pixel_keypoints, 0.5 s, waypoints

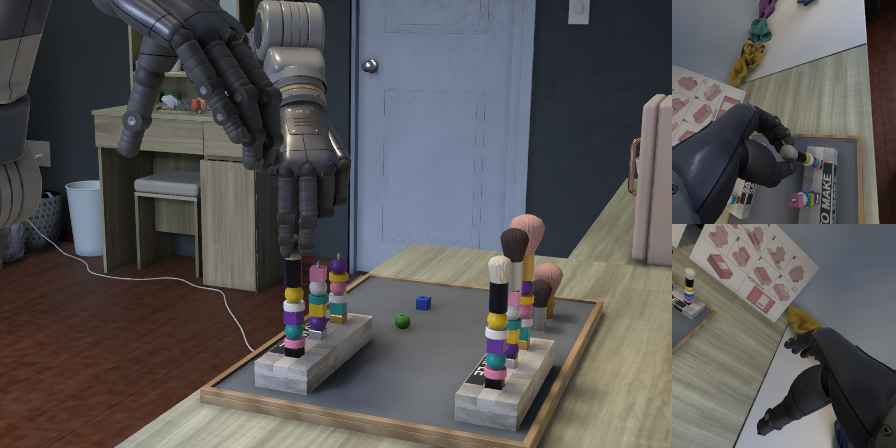R -102 -57 708, -1 98 22, 92 9 -37, 96, tips 15 -12 123, 21 106 124, 4 106 125, -13 107 122, -28 104 102. L -44 17 990, 0 97 23, -20 -22 95, 13, tips 15 -33 124, 24 -61 125, 6 -60 125, -10 -41 57, -21 -40 52. Base. Camera 1198, 1 -98 -22

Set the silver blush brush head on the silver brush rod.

R357139500 L456349500465520490448524510t502486496i498508498m500505498r499498499l500499499 B500500500
